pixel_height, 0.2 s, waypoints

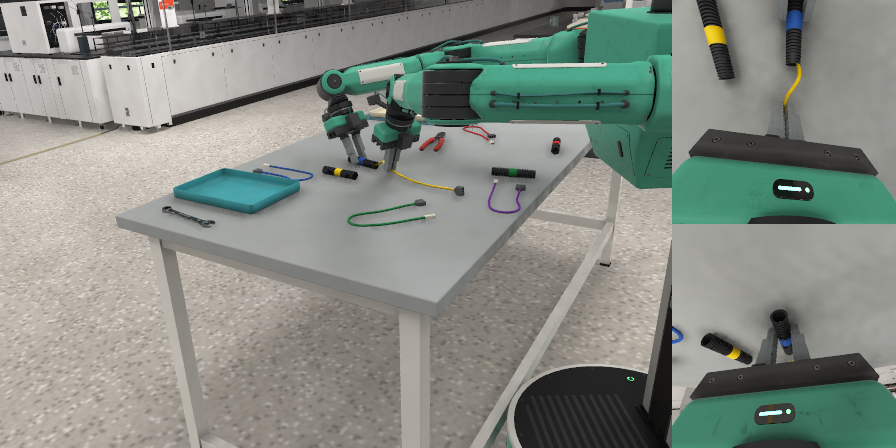R 34 448 1502, 30 89 -35, 77 0 64, 20. L 109 440 1393, -17 94 30, 85 -2 52, 4. Base. Camera 466, -2 39 92, 100 6 0

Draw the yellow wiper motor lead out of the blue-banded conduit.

R358159015500500500480 L390165026500498500496 B500500500
